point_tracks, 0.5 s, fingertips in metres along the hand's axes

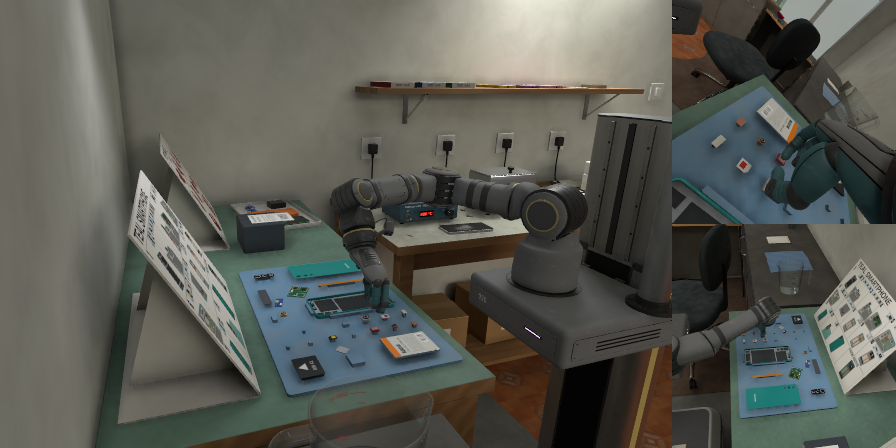R 71 158 889, -2 96 29, 29 28 -91, 5, tips 15 27 91, 15 52 92, 6 37 62. Base. Camera 452, 1 -95 -30
0: (376.2, 247.4, 0.854)
1: (371.1, 306.0, 0.900)
2: (376.1, 312.0, 0.877)
3 thumb: (0.015, 0.027, 0.091)
4 index: (0.015, 0.052, 0.092)
5 middle: (0.006, 0.037, 0.062)
base: (0.000, 0.000, 0.000)

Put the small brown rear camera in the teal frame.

0: (393.9, 256.0, 0.839)
1: (388.5, 315.8, 0.883)
2: (394.1, 322.0, 0.860)
3 thumb: (0.015, 0.026, 0.090)
